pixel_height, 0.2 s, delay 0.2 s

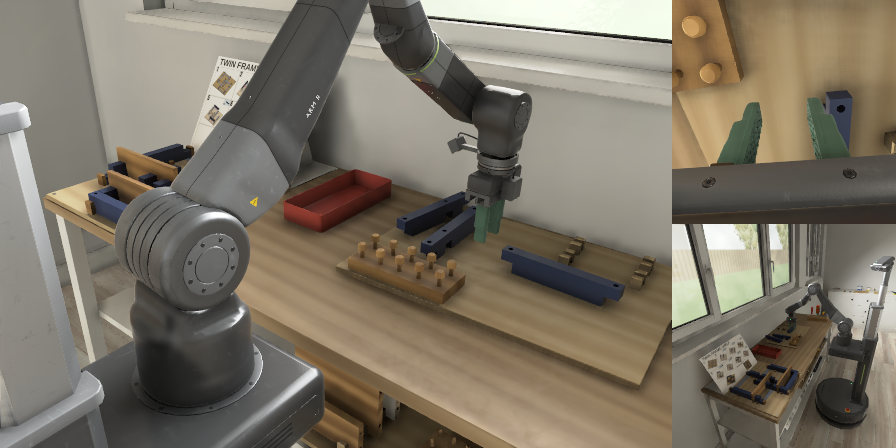R 276 500 980, -1 100 1, 67 0 74, 38. Base. Camera 609, 0 44 90, 100 0 0

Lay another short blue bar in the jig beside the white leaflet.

R540243096500500499500 B500500500
